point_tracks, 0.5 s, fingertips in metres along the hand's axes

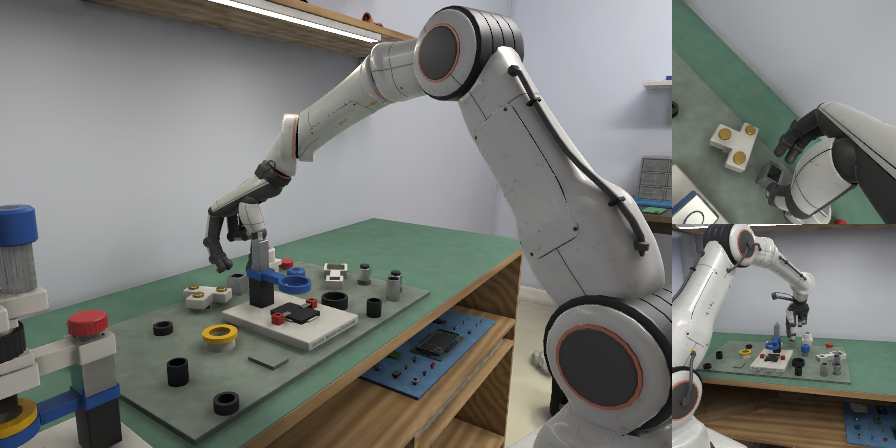R -204 82 982, -1 98 20, -93 -8 36, 42, tips 21 34 176, 34 98 178, 9 98 178, -14 57 94, -30 55 84. Base. Camera 359, 1 -98 -21
0: (234.3, 205.1, 0.959)
1: (249.3, 264.0, 0.971)
2: (223.5, 260.8, 0.994)
3 thumb: (0.021, 0.034, 0.176)
4 index: (0.034, 0.098, 0.178)
5 middle: (0.009, 0.098, 0.178)
6 ring: (-0.014, 0.057, 0.094)
7 little: (-0.030, 0.055, 0.084)
base: (0.000, 0.000, 0.000)

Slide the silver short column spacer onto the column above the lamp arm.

0: (234.3, 208.9, 0.960)
1: (249.3, 267.6, 0.973)
2: (223.7, 264.1, 0.996)
3 thumb: (0.021, 0.035, 0.176)
6 ring: (-0.014, 0.058, 0.093)
